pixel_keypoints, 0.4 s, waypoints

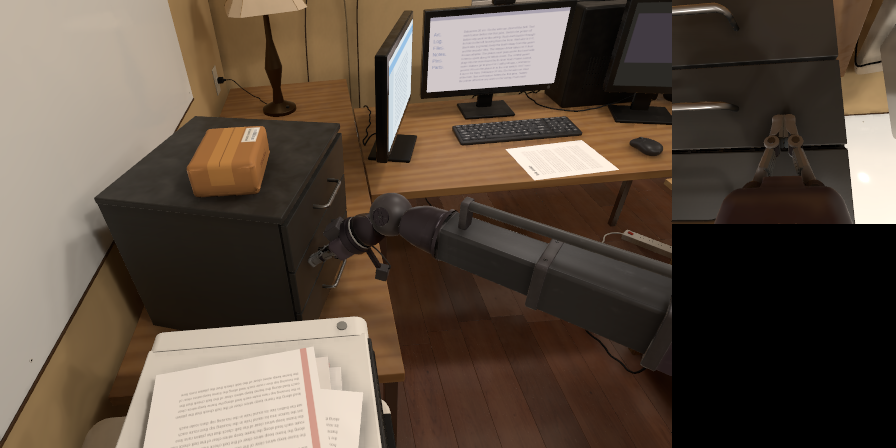R -41 69 875, -69 44 58, -27 59 -76, 0. Camera 773, -7 -80 -59

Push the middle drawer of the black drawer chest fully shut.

R543516489501541507492570471
